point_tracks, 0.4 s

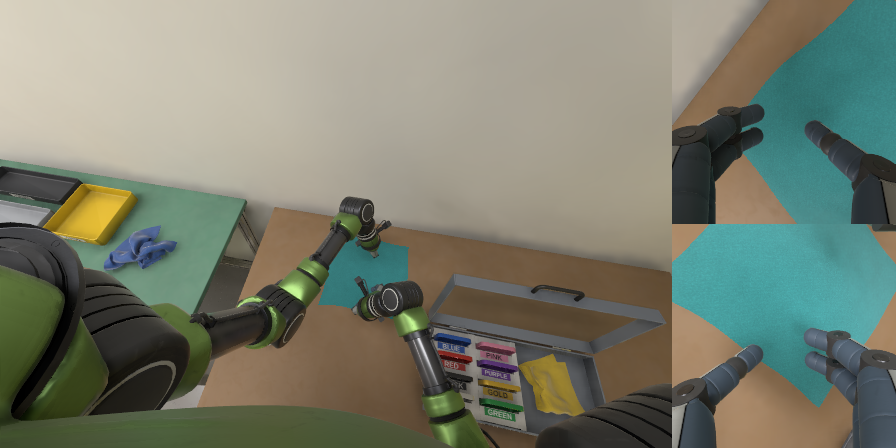R 103 231 857, 4 9 100, 83 -56 2, 36, tips 0 -27 145, 12 26 147, -12 26 147. L 107 66 962, 7 19 98, 49 85 -20, 36, tips 0 27 146, 12 -25 147, -12 -26 147. Base. Camera 1775, 0 -53 -85
0: (371.4, 304.5, 0.738)
1: (360.4, 301.7, 0.856)
2: (375.1, 291.7, 0.858)
3: (0.000, -0.027, 0.145)
4: (0.012, 0.026, 0.147)
5: (-0.012, 0.026, 0.147)
10: (367.0, 236.8, 0.844)
11: (369.5, 248.5, 0.956)
12: (361.4, 234.9, 0.967)
13: (0.000, 0.027, 0.146)
14: (0.012, -0.025, 0.147)
15: (-0.012, -0.026, 0.147)
base: (0.000, 0.000, 0.000)

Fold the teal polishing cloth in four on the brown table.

0: (369.3, 297.3, 0.744)
1: (359.2, 299.2, 0.861)
2: (376.0, 293.2, 0.861)
10: (371.5, 230.2, 0.854)
11: (372.9, 244.6, 0.963)
12: (361.6, 233.7, 0.975)
14: (0.012, -0.026, 0.147)
15: (-0.012, -0.025, 0.147)
